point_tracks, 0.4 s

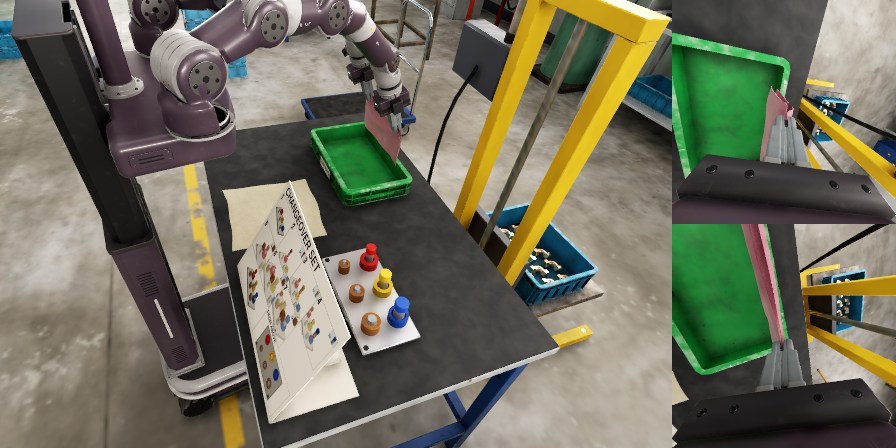R 183 -296 1232, 25 61 75, 91 -41 4, 3. L 112 -437 1370, 25 61 75, 91 -42 4, 3. Base. Camera 1660, 5 -71 -70
0: (389.4, 92.4, 1.141)
1: (391.7, 127.5, 1.231)
2: (398.5, 124.4, 1.232)
10: (360.9, 61.9, 1.280)
11: (370.9, 92.8, 1.371)
12: (364.9, 95.5, 1.370)
base: (0.000, 0.000, 0.000)

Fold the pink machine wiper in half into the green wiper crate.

0: (389.3, 92.4, 1.141)
1: (392.1, 127.4, 1.231)
2: (398.1, 124.7, 1.232)
10: (360.8, 61.9, 1.280)
11: (370.4, 92.9, 1.372)
12: (365.1, 95.3, 1.371)
